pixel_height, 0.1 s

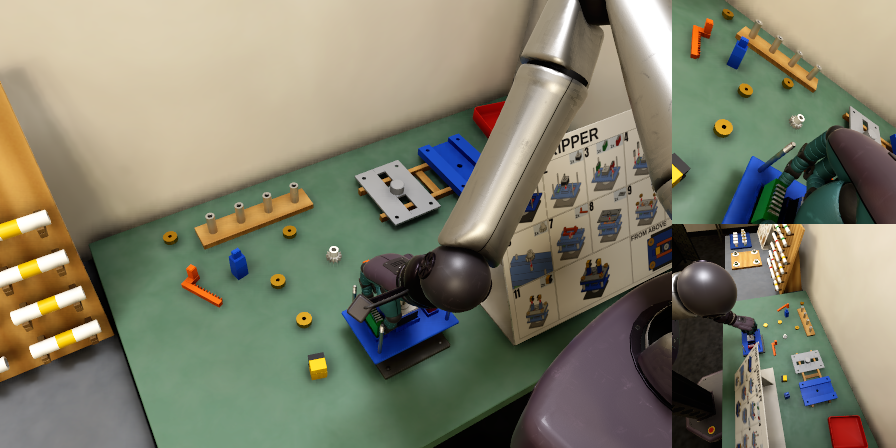R 62 721 492, -4 100 -2, -42 0 91, 20, tips 16 23 124, 15 70 125, 6 45 63, -10 43 56, -22 42 51. Camera 807, 0 73 68, 100 0 0

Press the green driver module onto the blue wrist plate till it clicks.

R377315080500500500485t502522494i503479494m500500500r500500499l500500500
